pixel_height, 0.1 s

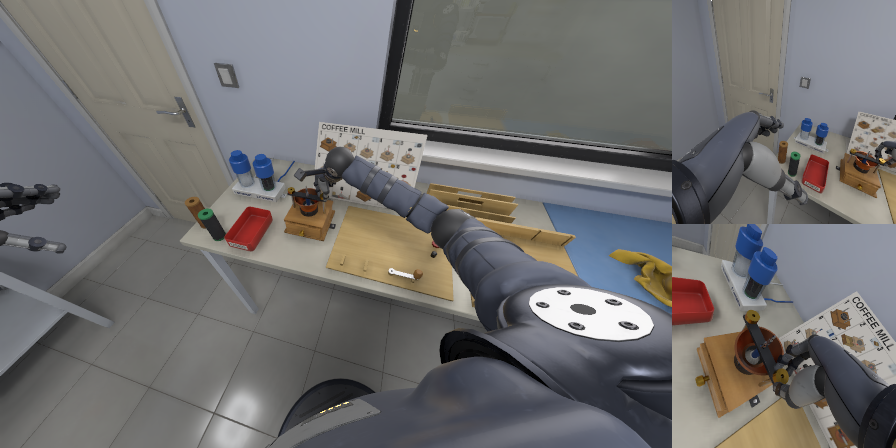R -43 516 580, 0 100 0, -36 0 93, 14, tips 14 32 124, 26 61 125, 5 62 124, -10 41 57, -21 40 52. L -470 272 251, 53 65 54, 50 28 -82, 96, tips 15 12 123, 21 -106 124, 4 -106 125, -13 -107 122, -28 -104 102. Base. Head -24 49. Camera 673, 0 75 66, 100 0 0

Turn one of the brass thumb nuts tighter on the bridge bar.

R322194158500519500487t505535483i495481492m501484492r499501499l500501499 L050217401 B500500500
